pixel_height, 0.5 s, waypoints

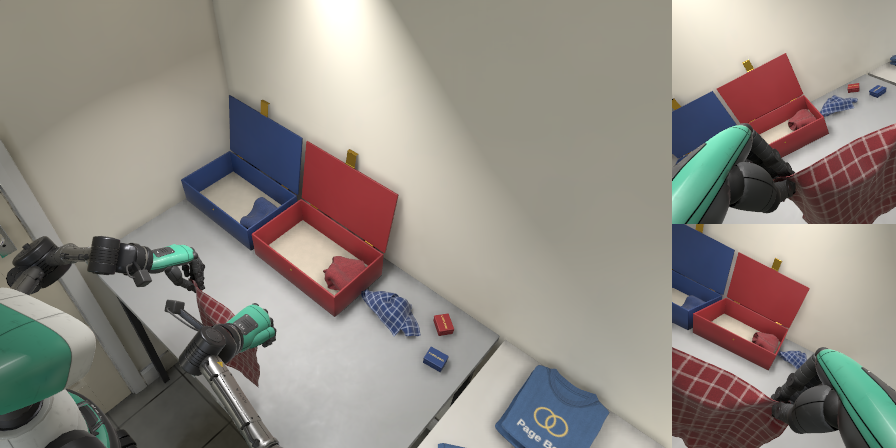R -186 927 573, -10 96 27, 68 -14 72, 0, tips 14 41 125, 22 49 125, 4 48 126, -13 47 122, -27 49 109. L -314 924 691, 28 96 -6, -68 15 -72, 0, tips 13 -40 124, 20 -49 125, 4 -48 126, -12 -47 122, -28 -49 110. Base. Camera 1205, -1 73 69, 100 1 0

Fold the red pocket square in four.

R239343269495500505500t503523491i497488496m501493496r500501500l500500500 L187295271495500505500t504478491i499511495m500507496r500499500l500500500 B500500500
